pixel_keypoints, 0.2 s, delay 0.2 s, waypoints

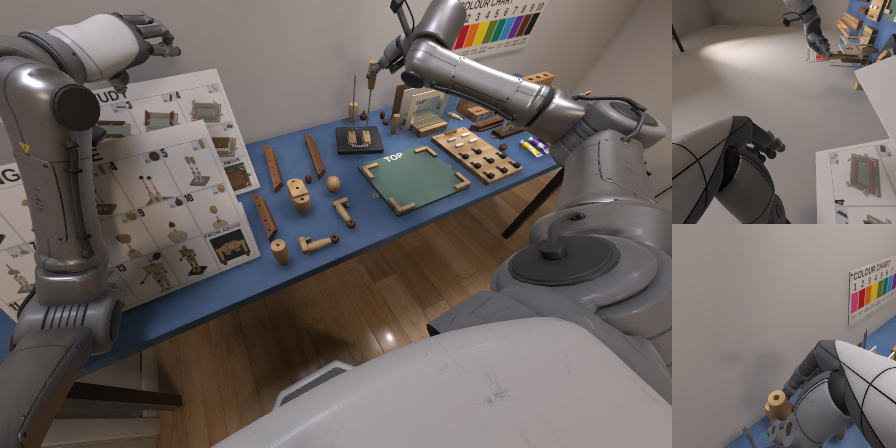R 103 -420 679, -64 19 75, 44 -70 56, 11, tips 15 31 134, 17 68 136, 7 48 70, -11 46 62. L -350 -288 459, -29 -31 91, -72 69 0, 104, tips 9 10 133, 25 -112 135, 7 -113 135, -11 -113 131. Base. Head -27 52. Camera 506, 0 -61 -79

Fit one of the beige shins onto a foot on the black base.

R570246545533293544536289534t500506499i501494499m500500500r500500499 L278235501 B500501500
